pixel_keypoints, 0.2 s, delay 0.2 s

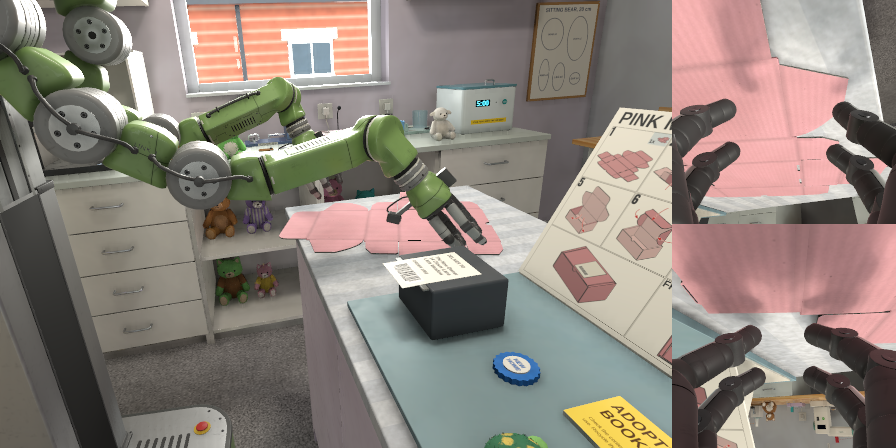R 247 28 774, 69 71 16, 15 -35 92, 30, tips 18 -23 147, 18 23 147, -18 23 147, -18 -23 147. L -19 -98 1087, 46 87 20, 27 -35 89, 69, tips 18 43 147, 18 -43 147, -18 -43 147, -18 43 147. Base. Camera 1208, -5 -93 -35

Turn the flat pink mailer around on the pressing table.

R608456485654533484647515492t500501500i500500500m500500500r500500500 L470380500496436503487451497t500500500i500500500m500500500r500500500 B500500500
